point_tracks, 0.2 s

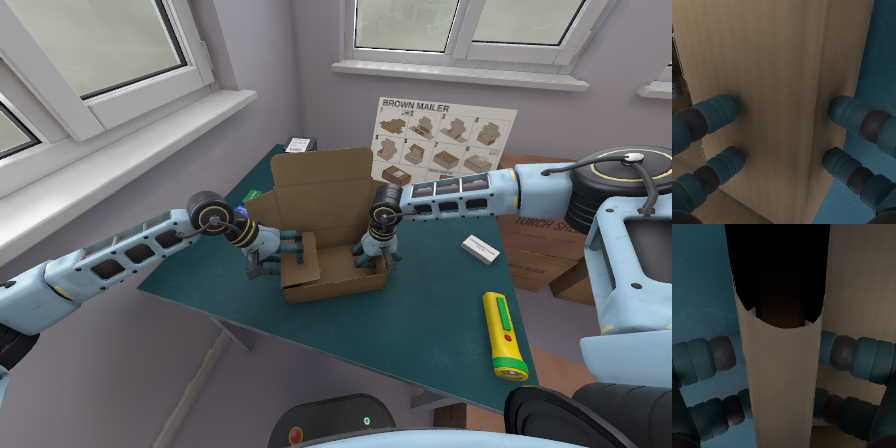R 105 109 623, -1 67 74, -98 12 -12, 5, tips 19 -11 107, 19 10 106, -19 10 106, -19 -11 106. L -108 93 548, 52 51 68, -83 47 29, 46, tips 19 31 115, 19 -31 115, -19 -32 116, -19 32 116. Base. Head -9 47. Camera 534, 0 -68 -73
0: (379.5, 235.0, 0.533)
1: (377.0, 261.5, 0.624)
2: (368.5, 262.8, 0.621)
3: (0.019, -0.011, 0.107)
4: (0.019, 0.010, 0.106)
5: (-0.019, 0.010, 0.106)
6: (-0.019, -0.011, 0.106)
10: (253.2, 238.0, 0.466)
11: (280.7, 266.4, 0.558)
12: (301.7, 255.1, 0.538)
13: (0.019, 0.031, 0.115)
14: (0.019, -0.031, 0.115)
15: (-0.019, -0.032, 0.116)
16: (-0.019, 0.032, 0.116)
base: (0.000, 0.000, 0.000)
head: (-0.157, 0.825)

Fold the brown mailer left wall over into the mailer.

0: (378.7, 237.0, 0.542)
1: (375.7, 263.2, 0.632)
2: (368.9, 264.3, 0.629)
3: (0.019, -0.009, 0.106)
4: (0.019, 0.006, 0.104)
5: (-0.019, 0.007, 0.105)
6: (-0.019, -0.006, 0.104)
10: (263.3, 237.8, 0.474)
11: (281.0, 268.1, 0.565)
12: (303.2, 259.4, 0.555)
13: (0.019, 0.034, 0.117)
14: (0.019, -0.026, 0.111)
15: (-0.019, -0.031, 0.116)
16: (-0.019, 0.035, 0.118)
